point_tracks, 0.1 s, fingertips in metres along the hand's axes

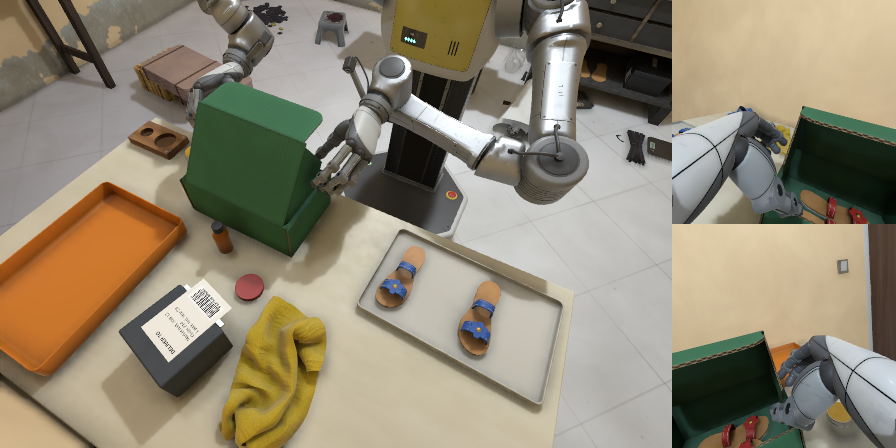R -237 -192 733, 16 99 4, -87 16 -46, 35, tips 14 25 134, 25 78 136, 6 76 135, -11 73 131. L -35 -103 675, -75 58 31, -17 -63 76, 77, tips 11 -4 135, 25 -99 136, 6 -94 137, -12 -97 133. Base. Camera 619, 2 -58 -81
0: (209.1, 70.8, 0.729)
1: (233.1, 128.8, 0.746)
2: (205.5, 129.9, 0.721)
3 thumb: (0.014, 0.025, 0.134)
4 index: (0.025, 0.078, 0.136)
5 middle: (0.006, 0.076, 0.135)
6 ring: (-0.011, 0.073, 0.131)
10: (366.3, 126.3, 0.638)
11: (313.4, 156.0, 0.712)
12: (320.3, 182.2, 0.639)
13 thumb: (0.011, -0.004, 0.135)
14 index: (0.025, -0.099, 0.136)
15 middle: (0.006, -0.094, 0.137)
16 ring: (-0.012, -0.097, 0.133)
base: (0.000, 0.000, 0.000)

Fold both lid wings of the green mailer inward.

0: (203.5, 63.7, 0.713)
1: (230.1, 123.0, 0.735)
2: (200.6, 125.0, 0.709)
3 thumb: (0.014, 0.024, 0.134)
4 index: (0.025, 0.079, 0.135)
5 middle: (0.006, 0.077, 0.135)
6 ring: (-0.011, 0.078, 0.131)
10: (367.9, 120.3, 0.620)
11: (314.4, 149.5, 0.700)
12: (321.6, 180.2, 0.623)
13 thumb: (0.010, 0.000, 0.134)
14 index: (0.025, -0.103, 0.135)
15 middle: (0.006, -0.102, 0.135)
16 ring: (-0.012, -0.102, 0.132)
